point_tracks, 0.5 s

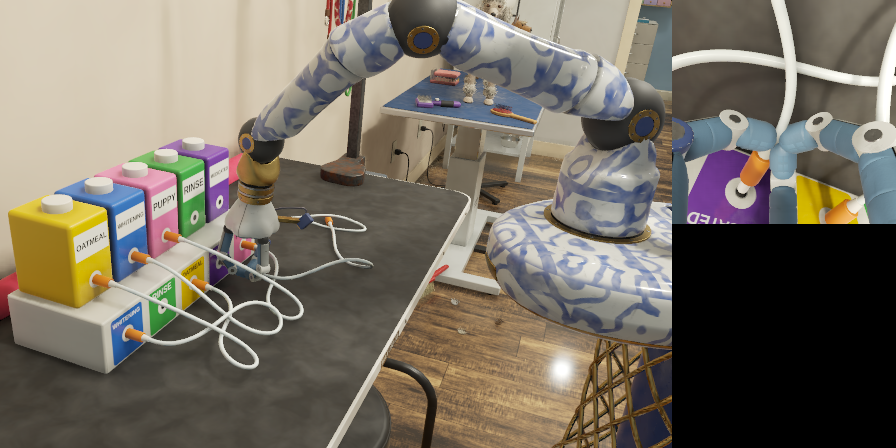R -158 91 1135, -15 90 41, -38 33 -86, 0, tips 0 -14 132, 6 2 134, -4 1 134. Base. Camera 582, 7 -91 -40
0: (252.3, 212.9, 1.086)
1: (248.3, 272.3, 1.144)
2: (242.6, 276.8, 1.127)
3: (0.000, -0.014, 0.132)
4: (0.006, 0.002, 0.134)
5: (-0.004, 0.001, 0.134)
base: (0.000, 0.000, 0.000)

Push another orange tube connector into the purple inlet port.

0: (247.9, 211.8, 1.088)
1: (247.8, 268.0, 1.158)
2: (234.2, 278.8, 1.117)
3: (0.000, 0.008, 0.113)
4: (-0.024, -0.014, 0.097)
5: (0.026, -0.015, 0.096)
